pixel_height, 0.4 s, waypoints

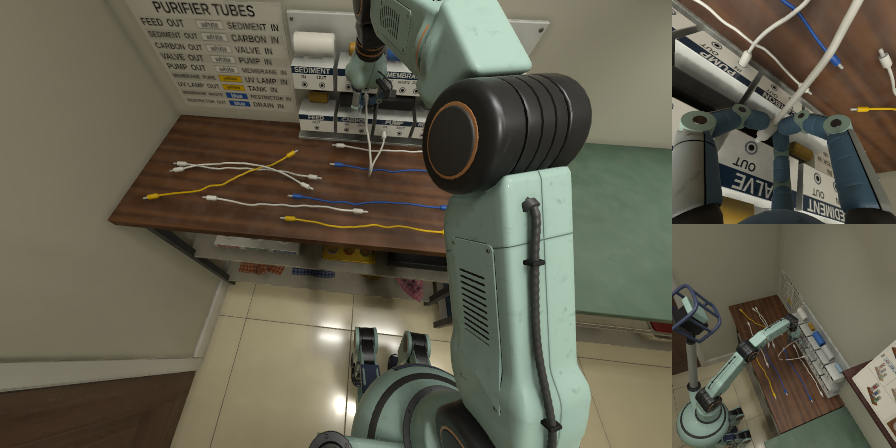R 68 380 594, -1 96 29, -100 0 -5, 8, tips 0 -25 131, 5 -1 132, -5 -1 133. Base. Head 6 60. Camera 565, 0 87 50, 100 0 0

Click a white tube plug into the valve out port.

R361099193501501501508t500506498i483494486m518493485 B500500500 E500500
